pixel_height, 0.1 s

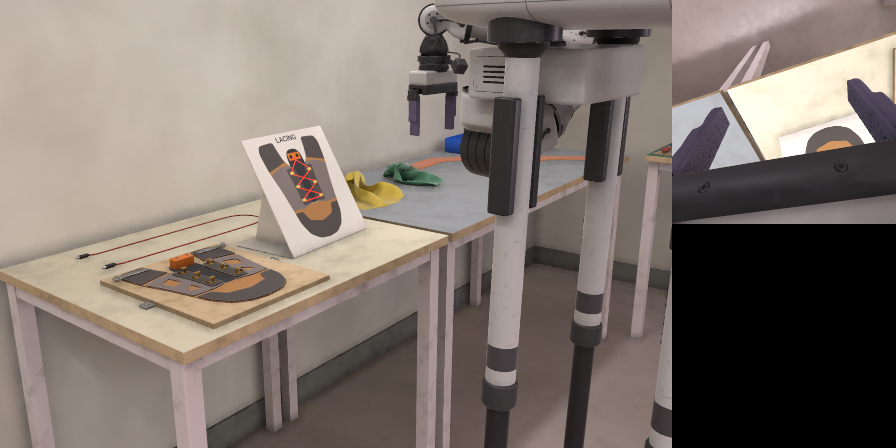R 206 212 1506, 0 100 0, -72 0 -70, 110. Base. Camera 516, -1 27 96, 100 2 0

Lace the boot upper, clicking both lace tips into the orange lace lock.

R431126304500500500500 B531535512
